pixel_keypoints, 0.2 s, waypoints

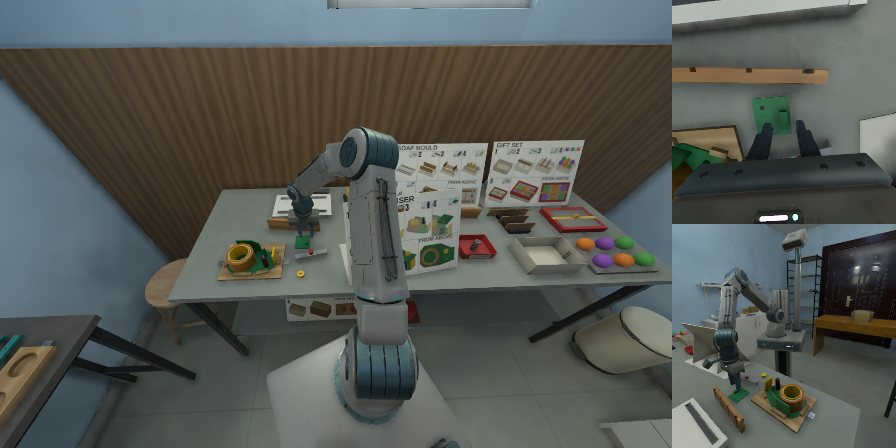R -120 43 907, 0 70 71, 100 -3 3, 34. Base. Head -25 46. Camera 732, 0 -70 -72

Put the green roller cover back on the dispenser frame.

R468491523 B500500499 E499500
